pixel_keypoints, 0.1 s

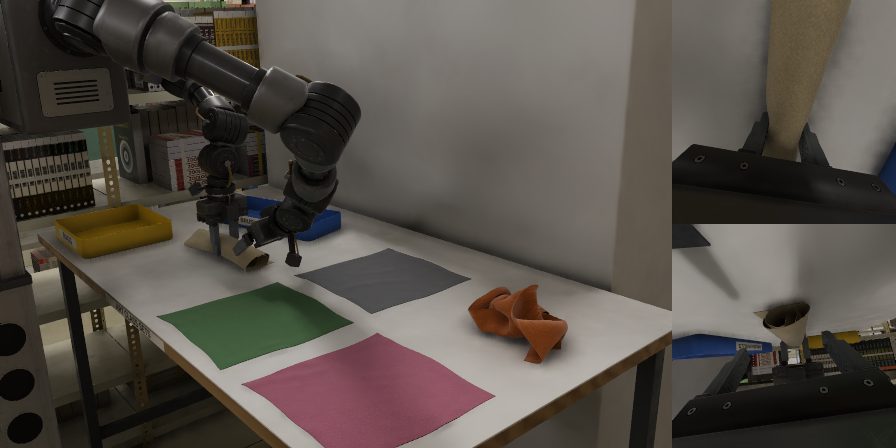R -168 40 1455, -48 35 81, -77 29 -58, 101. L -260 56 1561, 3 96 29, 74 -22 63, 37. Base. Camera 514, -4 -96 -29

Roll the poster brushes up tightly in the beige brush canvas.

R445497500 L385461500401529502378539499
